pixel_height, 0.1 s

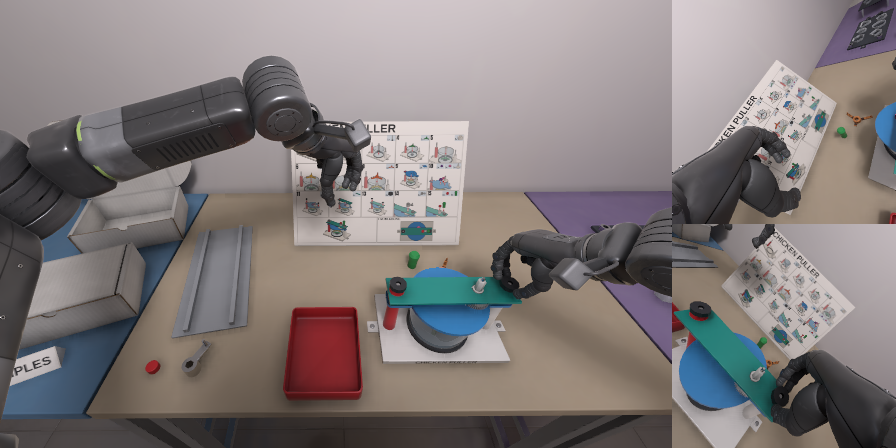R 297 395 298, -2 100 5, -25 -6 97, 24, tips 15 27 124, 24 67 125, 6 66 125, -10 43 56, -22 42 51. L 7 301 433, 2 100 5, -57 5 -82, 43, tips 15 -17 124, 24 -76 125, 7 -76 125, -10 -41 66, -22 -39 60. Base. Camera 546, 0 66 75, 100 0 0

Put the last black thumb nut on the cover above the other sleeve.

R510281151500500500503t500498500i500501500m500502500r500499500l500500500 L339190245500500500502t500500500i500501500m500501500r500500500l500500499 B500500500
